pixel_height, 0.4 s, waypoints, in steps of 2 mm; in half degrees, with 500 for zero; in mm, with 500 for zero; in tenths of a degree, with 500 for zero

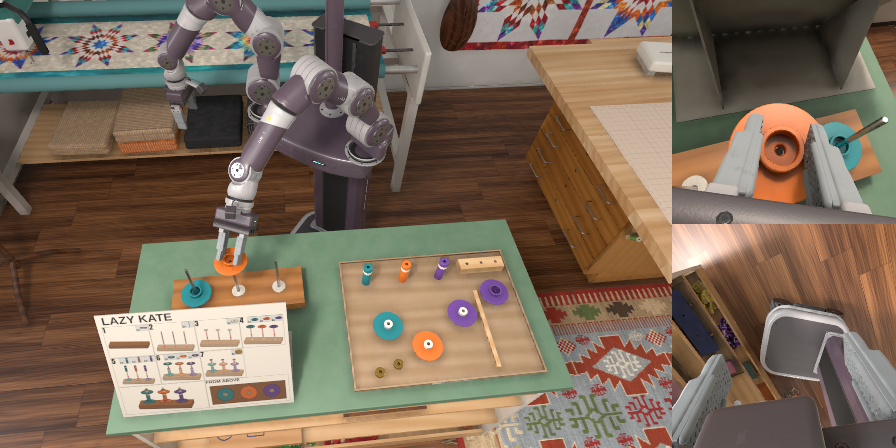R -481 991 1184, 0 100 0, 13 0 99, 94. L -247 946 589, -20 71 -68, -96 -1 28, 35. Base. Camera 2021, 2 80 59, 100 -2 0

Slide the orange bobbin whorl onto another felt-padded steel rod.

R187114515500500500500 L233275492500500500490 B500500500
